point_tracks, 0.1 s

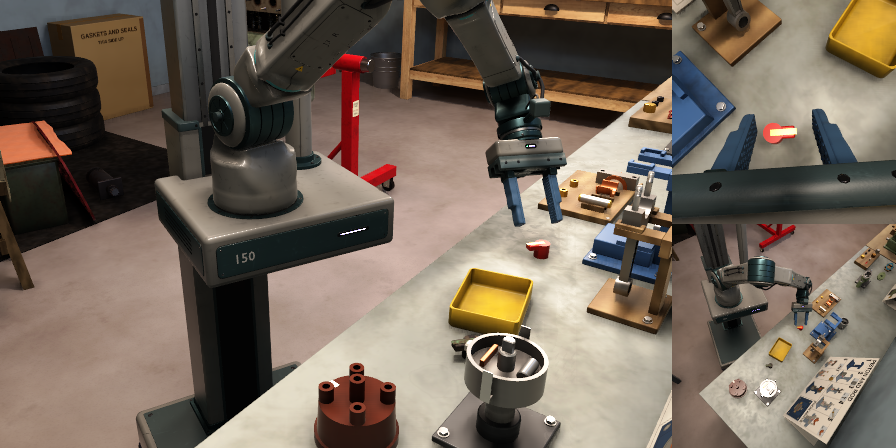R 311 -12 1019, 13 96 -24, -98 8 -20, 51. Camera 490, 0 -91 -42
0: (521.3, 142.7, 1.047)
1: (557.3, 213.6, 1.026)
2: (515.0, 217.2, 1.012)

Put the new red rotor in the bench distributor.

0: (521.3, 143.3, 1.048)
1: (557.3, 214.1, 1.026)
2: (515.0, 217.7, 1.012)
